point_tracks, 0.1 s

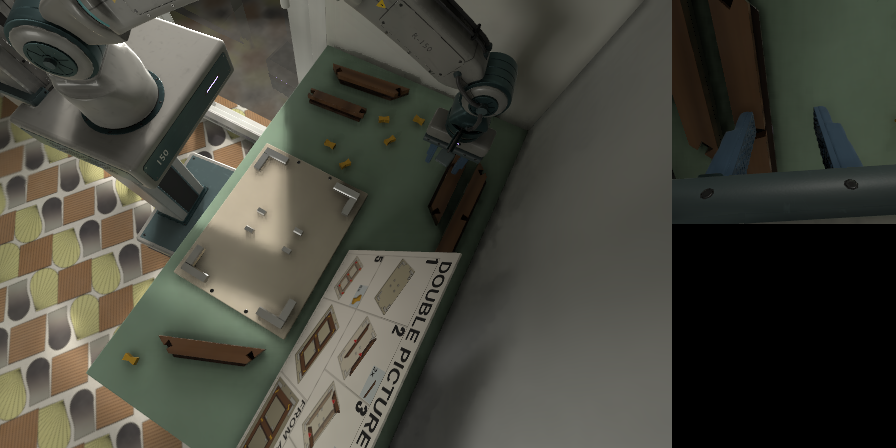R 223 -129 710, 0 32 95, -88 -44 15, 48. Base. Camera 1522, -1 -33 -94
0: (462.4, 126.7, 0.597)
1: (457.5, 167.6, 0.705)
2: (427.1, 154.1, 0.715)
base: (0.000, 0.000, 0.000)

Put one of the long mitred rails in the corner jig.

0: (478.7, 124.0, 0.600)
1: (471.3, 165.4, 0.708)
2: (441.0, 151.6, 0.718)
